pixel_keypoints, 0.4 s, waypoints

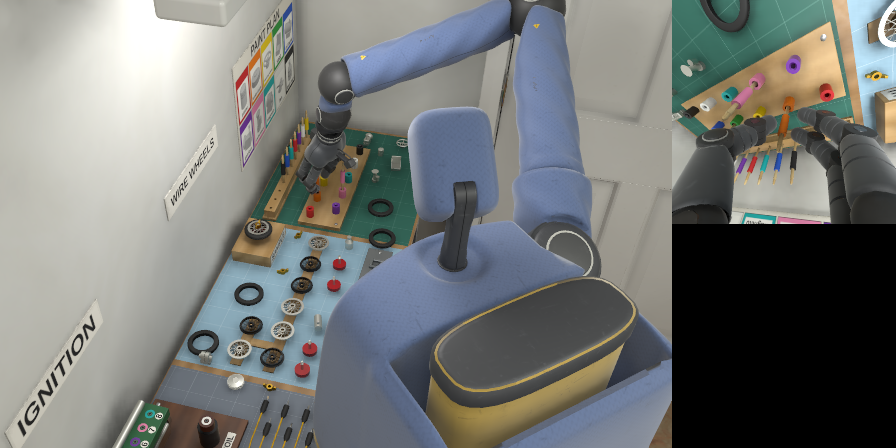R -41 -119 1897, -14 48 86, -70 57 -43, 22, tips 0 -21 177, 15 27 178, -15 21 179. Base. Camera 1249, 1 -75 -66

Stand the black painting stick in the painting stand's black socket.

R485355481486389483472406481t500499500i500495500m500502500 B500500500
